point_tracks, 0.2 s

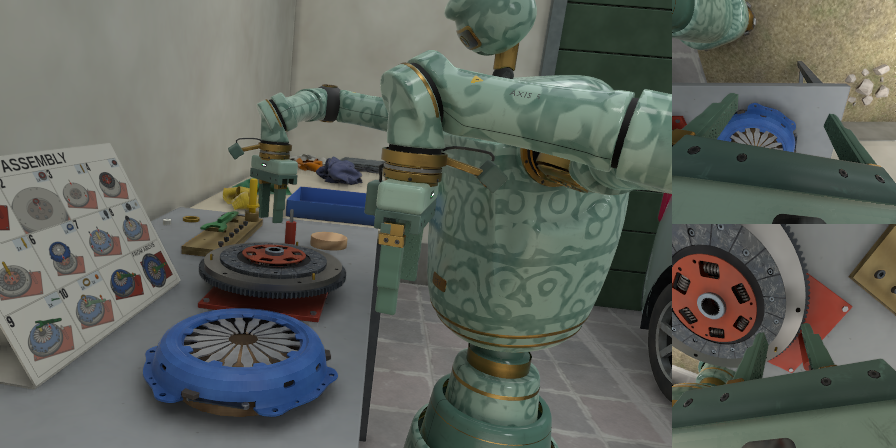R -140 -20 1140, -9 97 22, -63 -22 74, 44. L 71 68 603, -9 97 23, -31 19 -93, 110. Base. Camera 386, 9 -97 -23
0: (273.4, 157.4, 1.114)
1: (277.9, 216.7, 1.117)
2: (261.8, 210.4, 1.164)
10: (410.4, 178.5, 0.576)
11: (384.6, 302.2, 0.543)
12: (408.4, 268.0, 0.664)
base: (0.000, 0.000, 0.000)

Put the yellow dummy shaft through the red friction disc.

0: (270.5, 150.8, 1.165)
1: (275.5, 207.5, 1.168)
2: (259.3, 201.9, 1.214)
10: (410.8, 178.4, 0.576)
11: (384.8, 302.1, 0.543)
12: (408.6, 268.0, 0.664)
